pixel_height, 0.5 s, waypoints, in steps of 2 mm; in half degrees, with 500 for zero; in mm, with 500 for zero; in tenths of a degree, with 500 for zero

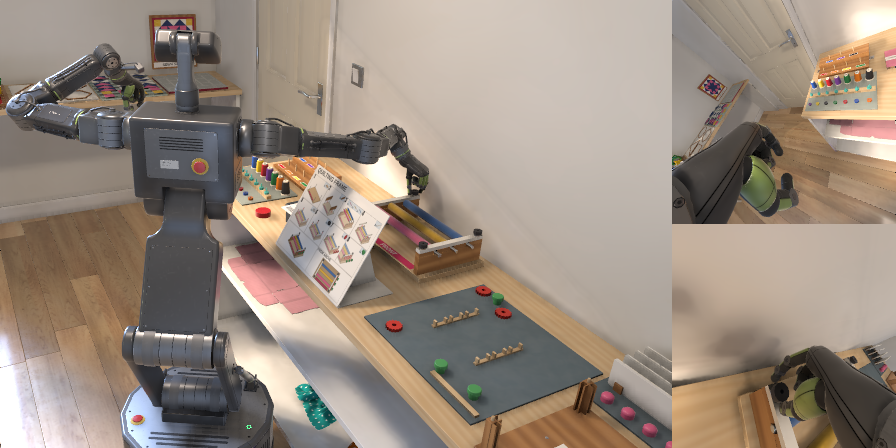R 337 931 2200, 0 100 0, 96 0 -28, 9, tips -1 30 125, 32 61 126, 7 45 69, -10 42 62, -22 41 56. L -639 689 2198, 1 100 0, -30 0 -96, 16, tips 17 -26 107, 17 -69 108, 6 -44 74, -10 -40 66, -22 -39 60. Base. Camera 1857, 3 44 90, 100 -6 0

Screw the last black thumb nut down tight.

R415190463500500500491t509507499i492493498m500500499r500500500l500500500 L134109584500500500501t500500500i500500500m500500500r500501500l501500500 B500500500
